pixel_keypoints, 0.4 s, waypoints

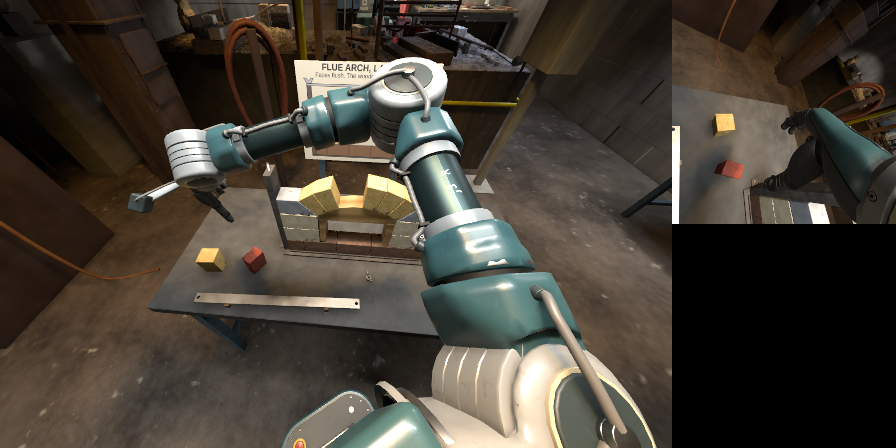R -288 -42 548, 7 54 84, -72 -55 42, 82, tips 15 -2 125, 24 95 126, 6 95 125, -10 40 66, -21 39 60. Base. Camera 682, 0 -66 -75

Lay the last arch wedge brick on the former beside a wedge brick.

R344471675385515673354503622t500500500i500501500m500500500r500500499l500500500 B500500500
